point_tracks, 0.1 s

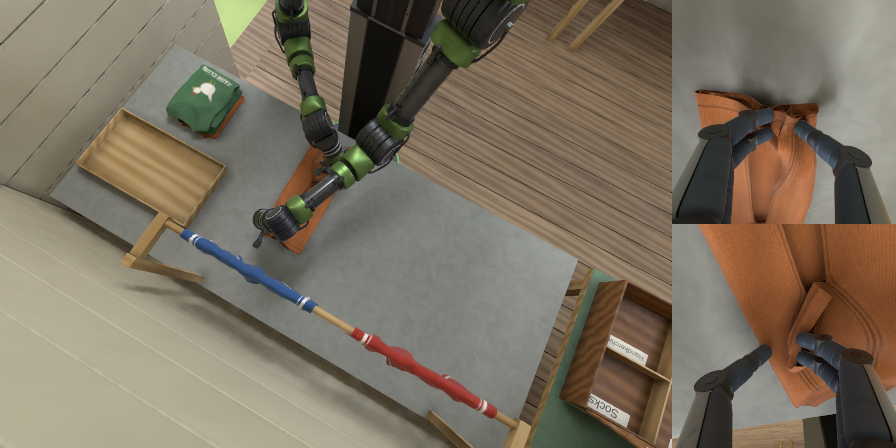R -2 -175 1200, 0 28 96, -72 -67 20, 26, tips 0 -22 146, 12 21 147, -12 21 146. L -205 27 1146, 1 28 96, -88 -46 14, 22, tips 0 20 146, 12 -19 147, -12 -19 146. Base. Camera 1157, 5 -24 -97
0: (334.5, 156.8, 1.085)
1: (339.2, 177.1, 1.196)
2: (329.8, 168.7, 1.205)
3: (0.000, -0.022, 0.146)
4: (0.012, 0.021, 0.147)
5: (-0.012, 0.021, 0.146)
10: (266.5, 220.8, 1.030)
11: (268.4, 228.1, 1.149)
12: (279.1, 233.8, 1.143)
13: (0.000, 0.020, 0.146)
14: (0.012, -0.019, 0.147)
15: (-0.012, -0.019, 0.146)
base: (0.000, 0.000, 0.000)

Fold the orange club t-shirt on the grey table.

0: (341.3, 162.0, 1.082)
1: (345.5, 181.8, 1.192)
2: (335.9, 173.6, 1.201)
4: (0.012, 0.021, 0.146)
10: (269.1, 222.2, 1.028)
11: (273.0, 230.7, 1.147)
12: (283.7, 236.3, 1.138)
